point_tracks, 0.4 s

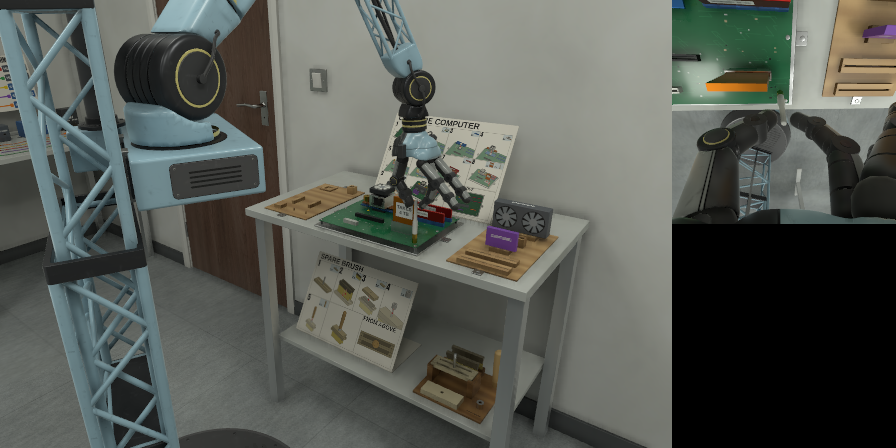R 203 -61 1291, 7 94 33, 76 16 -63, 15, tips 0 -21 176, 30 124 157, 0 18 178, -30 124 157. Base. Camera 570, -2 -93 -38
0: (414.0, 152.2, 1.252)
1: (409.2, 197.9, 1.302)
2: (421.1, 199.8, 1.280)
3: (0.000, -0.021, 0.176)
4: (0.030, 0.124, 0.157)
5: (0.000, 0.018, 0.178)
6: (-0.030, 0.124, 0.157)
base: (0.000, 0.000, 0.000)

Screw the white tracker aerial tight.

0: (413.9, 152.9, 1.244)
1: (408.5, 199.8, 1.288)
2: (421.8, 197.6, 1.294)
